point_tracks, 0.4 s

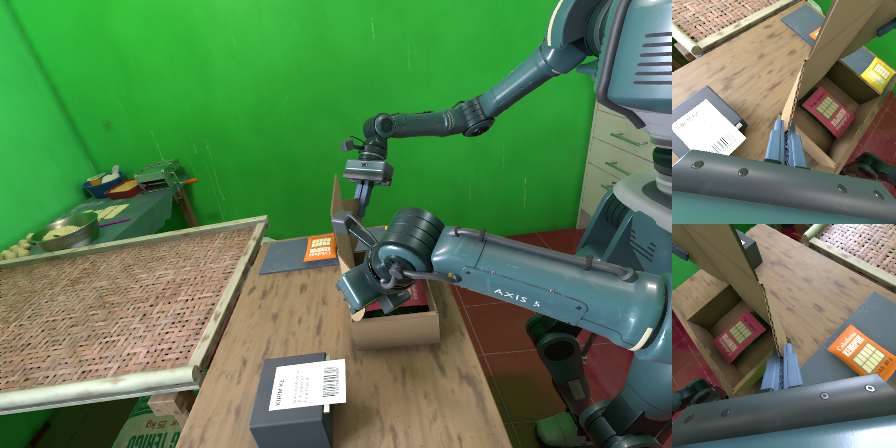R 55 -30 834, -23 97 -7, -79 -15 59, 2. L 42 116 560, -19 46 87, 84 -37 38, 2. Base. Camera 531, -18 -87 -46
0: (369.5, 162.0, 0.843)
1: (362.0, 210.8, 0.827)
2: (354.2, 209.7, 0.841)
10: (385.2, 270.0, 0.456)
11: (367.2, 292.6, 0.564)
12: (355.8, 299.0, 0.556)
base: (0.000, 0.000, 0.000)

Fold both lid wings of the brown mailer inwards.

0: (387.4, 165.0, 0.800)
1: (368.1, 214.3, 0.806)
2: (362.7, 211.2, 0.825)
10: (411.7, 248.4, 0.488)
11: (374.8, 282.6, 0.582)
12: (368.0, 291.3, 0.566)
